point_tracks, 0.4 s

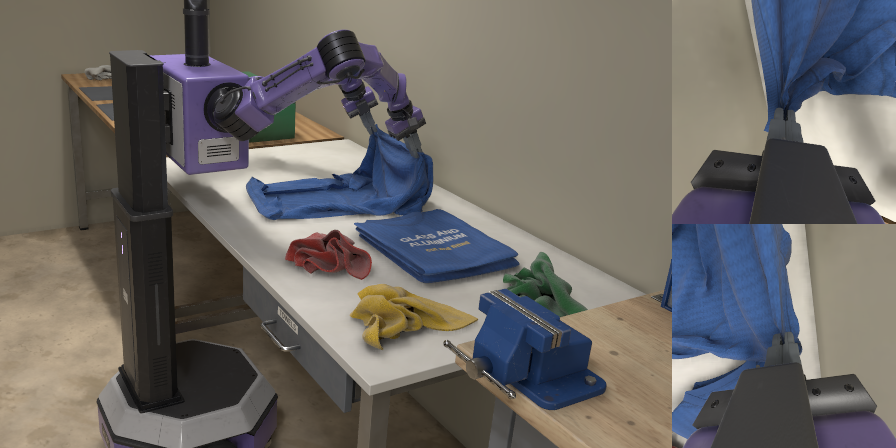R 223 -201 2108, 36 76 54, 82 -53 20, 4. L 108 -293 2320, 39 74 55, -89 45 2, 4. Base. Camera 1546, 5 -93 -37
0: (401.7, 114.7, 2.043)
1: (411.6, 153.0, 2.105)
2: (418.6, 148.6, 2.110)
10: (355.7, 94.9, 2.254)
11: (366.8, 129.3, 2.320)
12: (373.8, 125.8, 2.320)
base: (0.000, 0.000, 0.000)

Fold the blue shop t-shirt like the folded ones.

0: (404.6, 126.9, 2.084)
1: (413.5, 164.6, 2.145)
2: (421.1, 160.0, 2.150)
10: (358.7, 106.4, 2.298)
11: (369.6, 139.9, 2.363)
12: (375.4, 136.9, 2.363)
